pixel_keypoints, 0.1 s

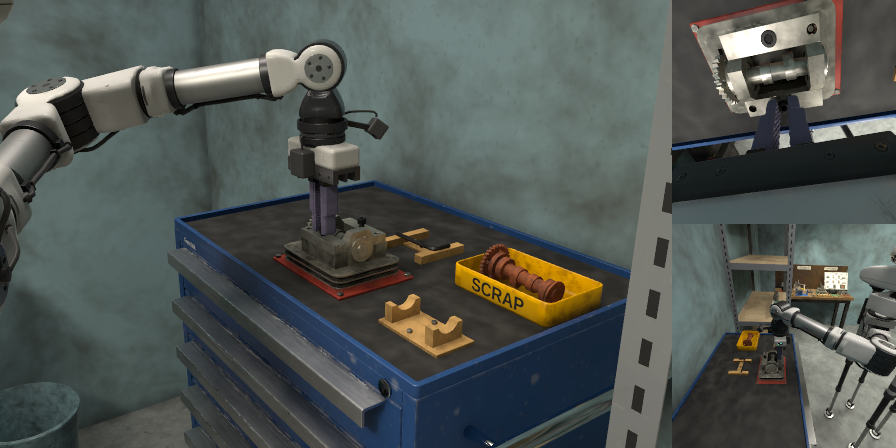R -17 0 979, 1 95 32, 59 25 -77, 11. Base. Camera 1357, -1 -95 -32

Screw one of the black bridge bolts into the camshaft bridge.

R486377500482492508492507491 B500500500
